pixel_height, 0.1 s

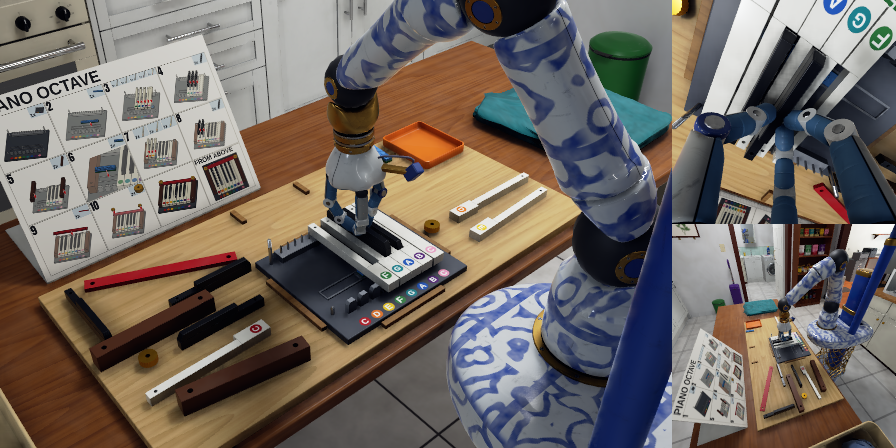R 23 680 925, 4 100 3, -75 5 -66, 7, tips 0 -17 147, 5 6 146, -9 6 145. Base. Camera 765, -1 59 81, 100 2 0

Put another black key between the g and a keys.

R357225081500500500493t500507497i495495497m504497498 B500500500
